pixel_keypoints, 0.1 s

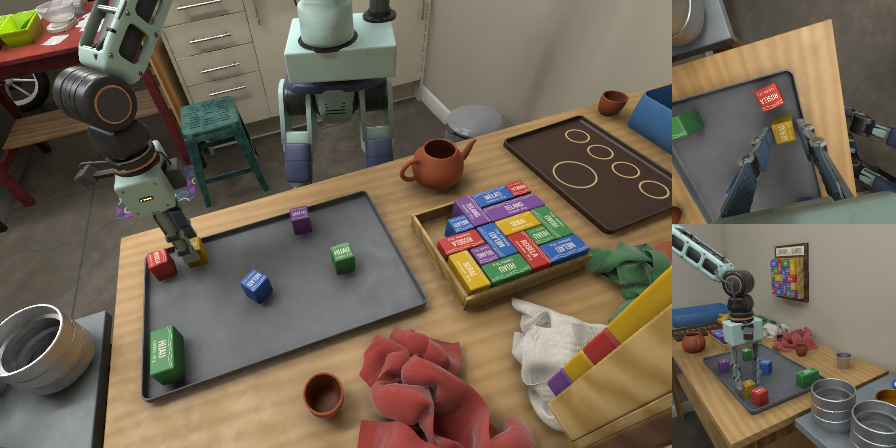R -266 31 656, 9 65 75, -32 -70 64, 42. Camera 1352, -8 -65 -75

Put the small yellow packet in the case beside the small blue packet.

R321453500352541505350509495
